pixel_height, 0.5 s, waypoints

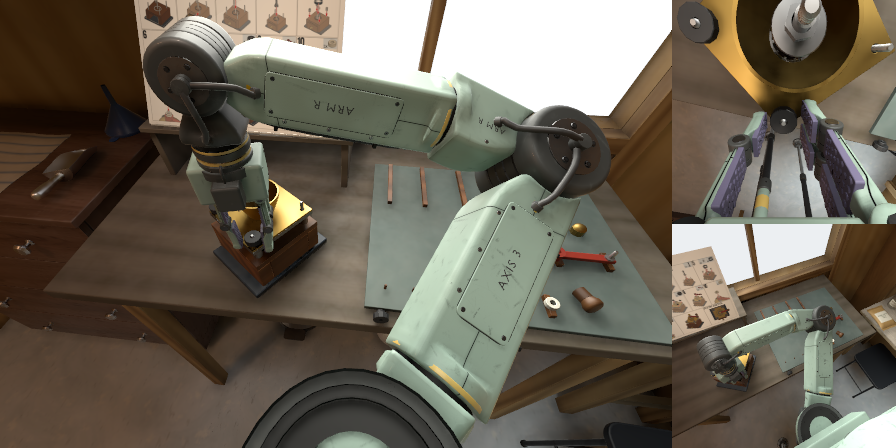R -131 354 291, 0 100 -1, 99 0 14, 35. Base. Camera 487, 0 75 67, 100 0 0

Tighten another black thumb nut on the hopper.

R252234133500376500500
